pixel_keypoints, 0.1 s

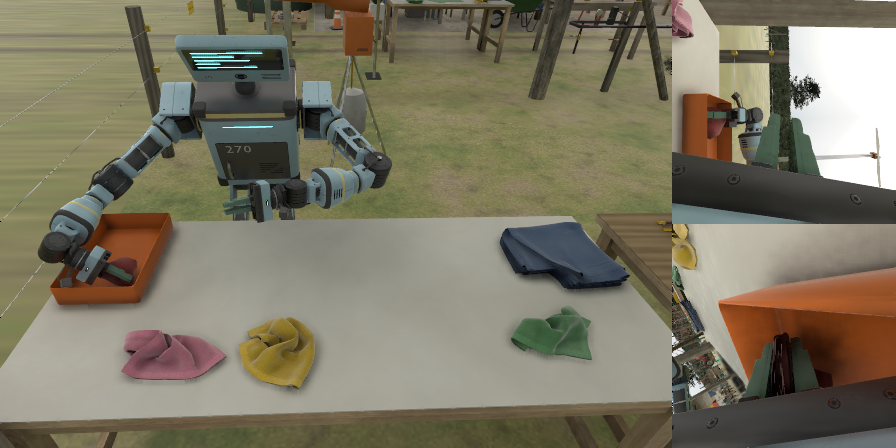R -634 170 1279, 78 50 38, -63 66 42, 16. L -300 -44 1181, -87 22 -45, -4 -92 -39, 11. Base. Camera 931, 1 -81 -58

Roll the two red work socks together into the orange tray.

R251555499292578501288587498 L432462500391467500393483500 B500500500
